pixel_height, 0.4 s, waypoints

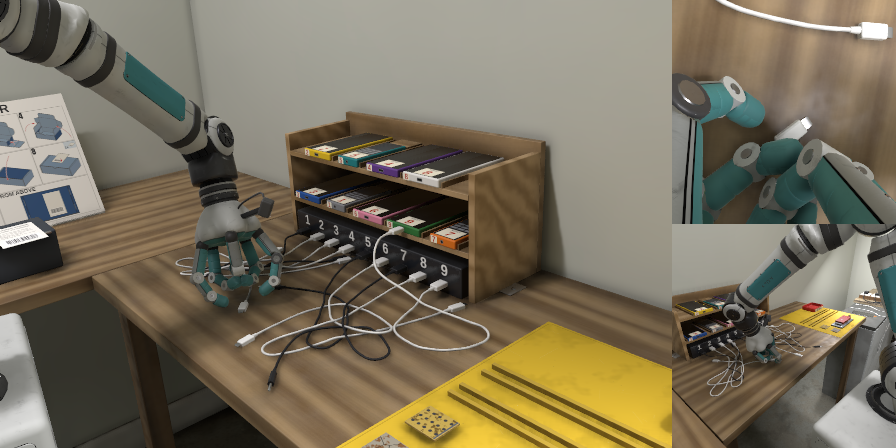R -176 445 920, 18 89 -42, -98 19 -2, 38, tips 0 -34 139, -21 7 91, 19 27 141, 15 1 115, 11 -10 116. Base. Camera 459, -2 34 94, 100 7 0

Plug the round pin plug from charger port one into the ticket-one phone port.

R238276043500500500508t500495501i501500502m503503506r497485484l506514484 B500500500
